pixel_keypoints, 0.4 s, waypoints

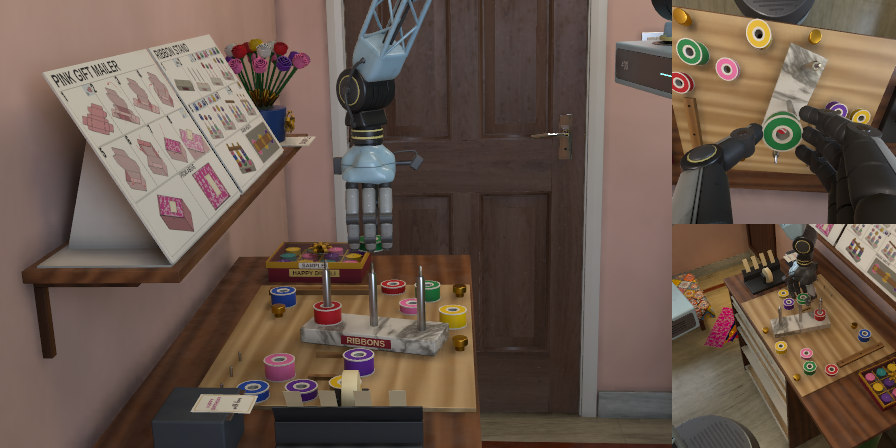R 66 22 1763, 4 97 22, -6 23 -97, 50, tips 0 -40 176, 30 28 178, 0 34 179, -30 28 178. Camera 680, -4 -97 -25

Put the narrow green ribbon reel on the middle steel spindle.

R531434490534522487533533495t500505499i500499500m500493499r500499500
